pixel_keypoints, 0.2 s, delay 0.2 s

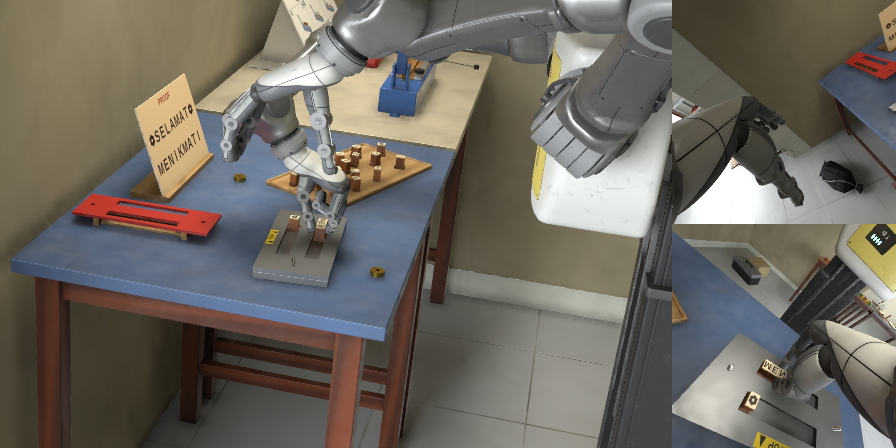R -24 3 1940, -9 91 39, 99 14 -10, 5, tips 16 35 134, 17 64 136, 7 48 68, -11 47 60. L -65 -86 1397, -8 91 40, 98 16 -16, 104, tips 9 10 133, 25 -112 135, 6 -113 135, -11 -113 131. Base. Camera 815, 9 -91 -40

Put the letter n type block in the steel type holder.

R491404500476498500493502500t500498500i500502500m500500500r500500500 L454257500 B500500500
